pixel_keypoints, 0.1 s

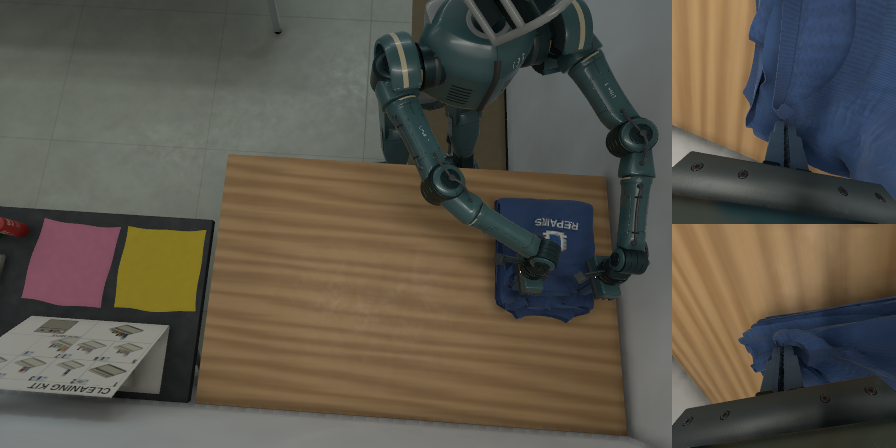R 517 175 1150, 7 48 87, 8 -88 47, 3. L 715 189 1158, 2 48 88, 7 -88 48, 3. Base. Camera 2018, -1 -22 -98

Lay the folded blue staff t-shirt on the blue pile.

R693565501679597500678581503 L768573503743587504746603501
